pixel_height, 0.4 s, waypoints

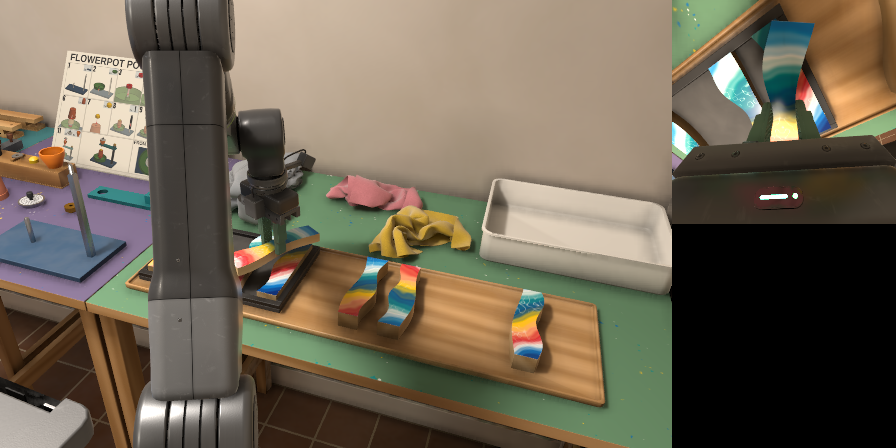R -104 575 891, 4 100 3, 71 -1 -70, 28. Base. Camera 655, 1 51 86, 100 -2 0

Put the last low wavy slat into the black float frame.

R223235071501443500472 B500500500
